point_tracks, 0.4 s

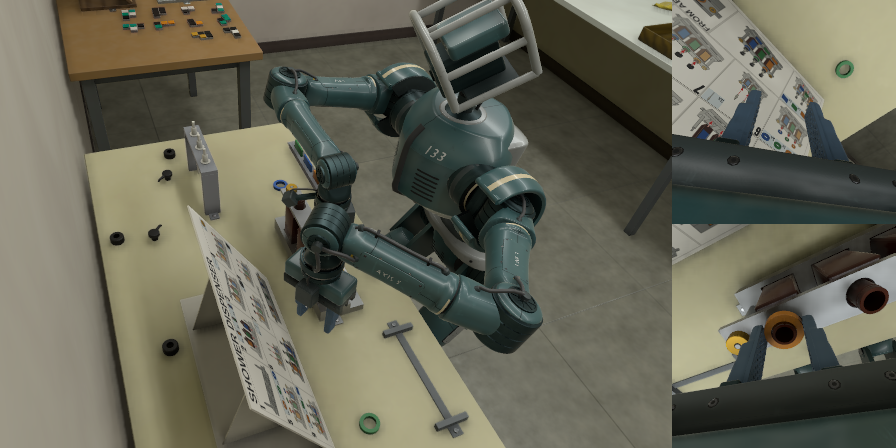R -18 50 1161, -9 71 70, -23 -70 68, 38. L -34 157 938, -9 72 69, 81 46 -36, 47. Base. Camera 995, 9 -72 -69
0: (331.4, 204.9, 1.077)
1: (329.4, 256.6, 1.141)
2: (323.5, 236.7, 1.181)
10: (320.3, 268.8, 0.855)
11: (330.9, 325.4, 0.926)
12: (299.5, 305.2, 0.950)
base: (0.000, 0.000, 0.000)

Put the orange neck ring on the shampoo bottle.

0: (330.8, 208.8, 1.085)
1: (328.7, 259.2, 1.150)
2: (323.3, 241.0, 1.186)
10: (320.3, 268.8, 0.855)
11: (330.8, 325.4, 0.926)
12: (299.4, 305.1, 0.950)
